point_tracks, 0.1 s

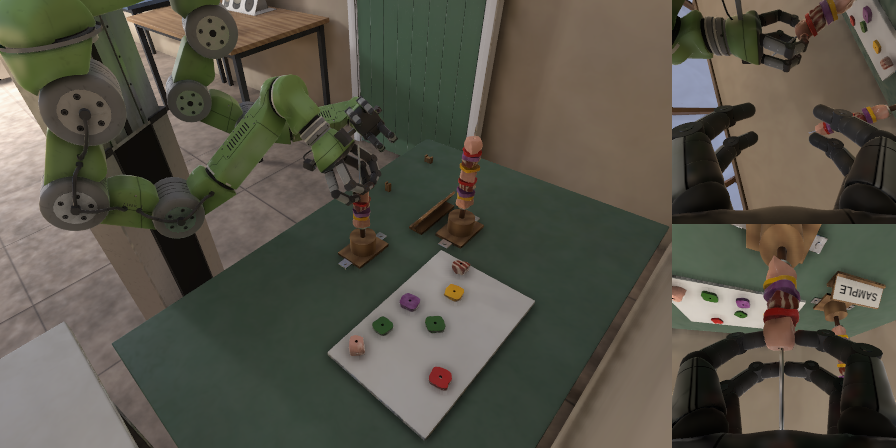R 70 -66 836, 68 72 18, 46 -60 66, 23, tips 18 -22 131, 18 17 131, -18 7 128, -18 -8 128. L 93 -224 960, 14 39 -91, 66 65 38, 60, tips 18 38 139, 18 -38 138, -18 -38 138, -18 38 139. Base. Camera 670, -7 -76 -65
0: (329.4, 146.9, 0.815)
1: (364.6, 196.6, 0.822)
2: (373.2, 185.0, 0.850)
3: (0.018, -0.022, 0.131)
4: (0.018, 0.017, 0.131)
5: (-0.018, 0.007, 0.128)
6: (-0.018, -0.008, 0.128)
10: (364.4, 119.7, 1.069)
11: (385.1, 140.2, 0.975)
12: (363.8, 115.1, 0.945)
13: (0.018, 0.038, 0.139)
14: (0.018, -0.038, 0.138)
15: (-0.018, -0.038, 0.138)
16: (-0.018, 0.038, 0.139)
base: (0.000, 0.000, 0.000)

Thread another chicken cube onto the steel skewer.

0: (329.4, 146.8, 0.815)
1: (366.1, 194.5, 0.826)
2: (371.8, 186.8, 0.845)
3: (0.018, -0.019, 0.130)
4: (0.018, 0.013, 0.130)
5: (-0.018, 0.006, 0.127)
6: (-0.018, -0.007, 0.128)
10: (364.4, 119.6, 1.069)
11: (385.1, 140.1, 0.975)
12: (363.8, 115.1, 0.945)
15: (-0.018, -0.038, 0.139)
